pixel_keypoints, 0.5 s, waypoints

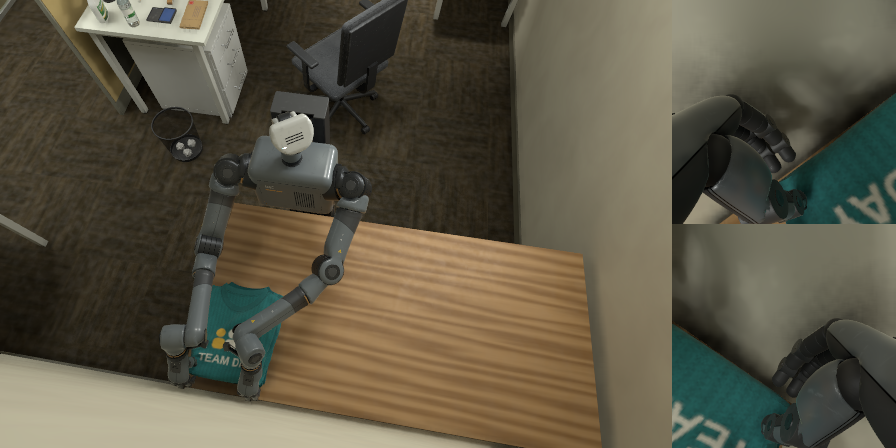R -497 509 1369, 2 32 95, -16 94 -31, 28, tips 17 24 124, 25 69 124, 6 69 125, -15 69 121. L -290 540 1356, 2 32 95, 19 -93 31, 28, tips 17 -25 124, 26 -69 124, 6 -69 124, -15 -69 121. Base. Camera 1557, 0 -41 -91

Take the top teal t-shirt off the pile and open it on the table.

R339711473355700476351727471t500500500i500500500m500501500r500500500 L404728473415719473411738473t500500500i500500500m500499500r500500500 B500500500
